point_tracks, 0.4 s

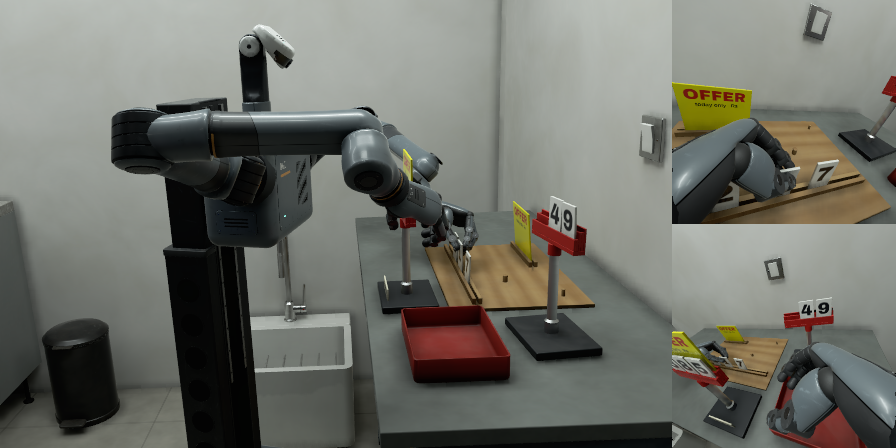R 132 2 1127, -9 50 86, 99 9 5, 40, tips 17 18 124, 26 75 125, 6 75 124, -15 75 121. L 300 49 1520, 3 84 -54, -100 4 2, 2, tips 17 -35 124, 24 -53 125, 6 -53 125, -13 -52 122. Base. Camera 1384, -5 -97 -26
0: (424.2, 186.6, 1.024)
1: (392.9, 222.4, 1.125)
2: (426.4, 225.6, 1.128)
3: (0.017, 0.018, 0.124)
4: (0.026, 0.075, 0.125)
5: (0.006, 0.075, 0.124)
6: (-0.015, 0.075, 0.121)
10: (454.4, 202.3, 1.585)
11: (456.1, 243.8, 1.521)
12: (465.4, 243.5, 1.520)
13: (0.017, -0.035, 0.124)
14: (0.024, -0.053, 0.125)
15: (0.006, -0.053, 0.125)
16: (-0.013, -0.052, 0.122)
base: (0.000, 0.000, 0.000)

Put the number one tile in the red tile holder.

0: (424.2, 186.6, 1.024)
1: (393.0, 222.4, 1.125)
2: (426.2, 225.6, 1.128)
3: (0.017, 0.019, 0.123)
4: (0.026, 0.074, 0.125)
5: (0.006, 0.074, 0.124)
10: (454.5, 192.1, 1.578)
11: (456.6, 233.3, 1.513)
12: (465.3, 233.0, 1.513)
13: (0.020, -0.056, 0.117)
14: (0.023, -0.043, 0.121)
15: (0.006, -0.050, 0.122)
16: (-0.013, -0.048, 0.120)
